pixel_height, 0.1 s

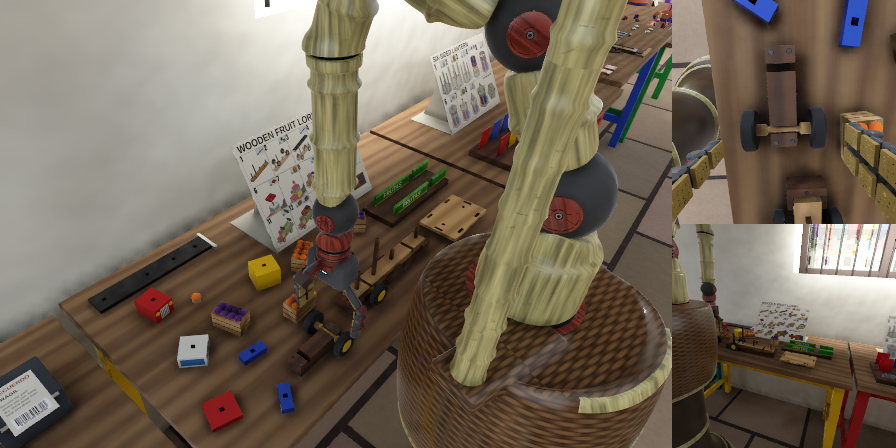R 19 788 685, -1 100 1, -77 -1 64, 126. Base. Camera 871, 3 62 79, 100 -4 0

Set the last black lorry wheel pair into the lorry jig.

R328316080 B500500500
